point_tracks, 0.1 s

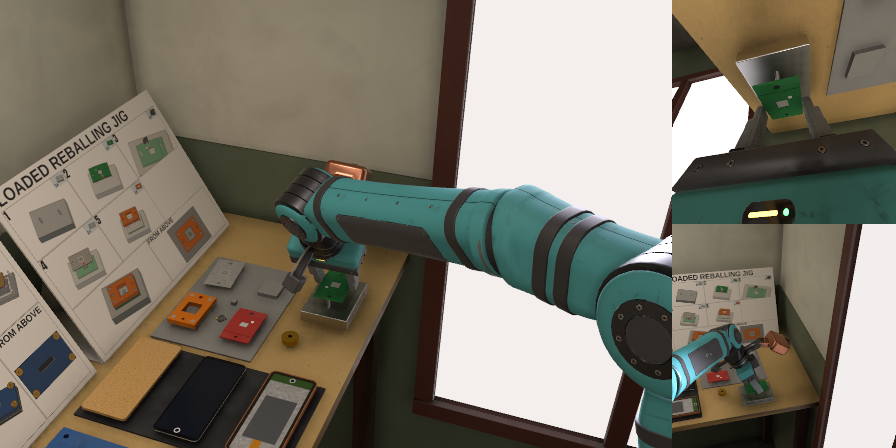R 0 90 1247, 15 52 84, -94 -18 28, 49. Camera 800, 1 -85 -53
0: (323.4, 240.9, 1.146)
1: (355.2, 281.6, 1.237)
2: (315.4, 273.2, 1.256)

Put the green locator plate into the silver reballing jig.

0: (322.9, 241.6, 1.147)
1: (354.0, 282.3, 1.238)
2: (316.1, 274.0, 1.257)
